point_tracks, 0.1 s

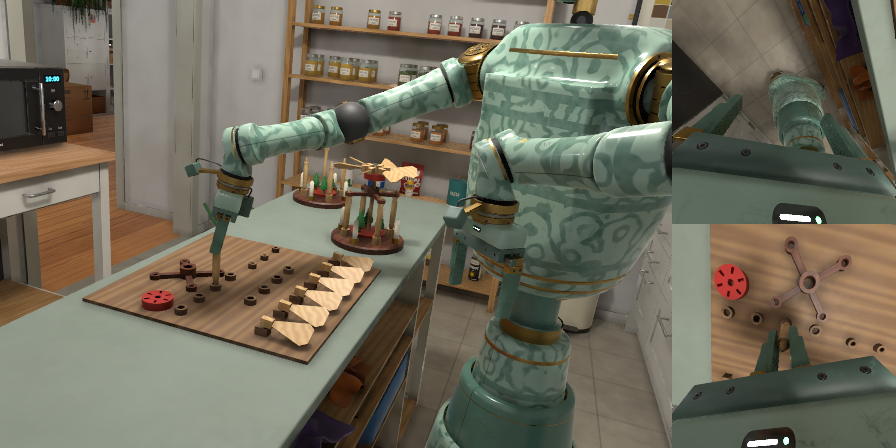R -237 43 1111, -31 91 27, -8 -31 95, 15. L 221 107 870, -9 95 31, -40 -31 86, 110. Base. Camera 504, 10 -95 -30
0: (231.3, 188.4, 1.079)
1: (214.7, 247.6, 1.094)
2: (216.9, 241.6, 1.128)
10: (490.7, 218.2, 0.833)
11: (453.3, 275.1, 0.926)
12: (504.9, 310.4, 0.814)
base: (0.000, 0.000, 0.000)

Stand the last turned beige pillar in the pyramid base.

0: (231.7, 187.6, 1.079)
1: (215.1, 246.7, 1.095)
2: (217.1, 241.2, 1.126)
10: (490.7, 218.1, 0.833)
11: (453.3, 275.0, 0.926)
12: (504.9, 310.3, 0.814)
